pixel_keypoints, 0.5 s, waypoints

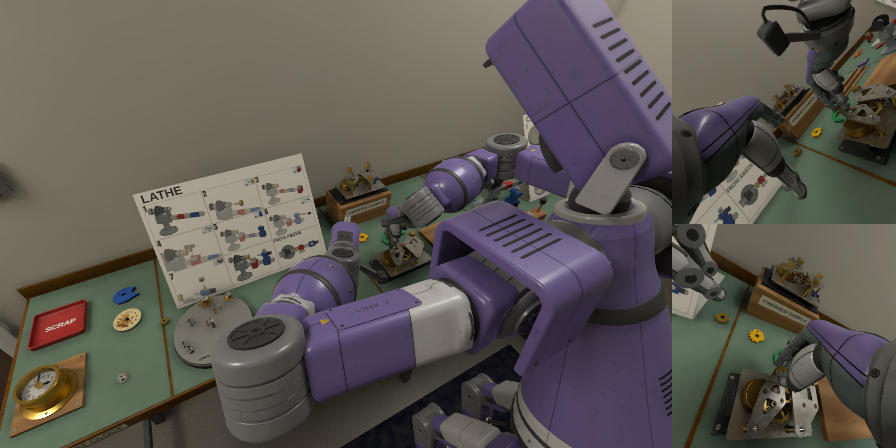R 159 41 909, 0 74 67, -15 -66 74, 9, tips 14 35 125, 24 58 126, 6 60 125, -10 43 56. L 31 61 822, -2 36 93, -10 93 -36, 96, tips 15 12 123, 24 -105 124, 6 -106 125, -10 -40 66. Base. Camera 713, 0 -74 -67

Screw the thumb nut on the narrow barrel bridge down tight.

R560471502561524506550517497t500495500i500505500m500505500r500500500 L514511500t500500500i500500500m499500500r500500500 B500500500
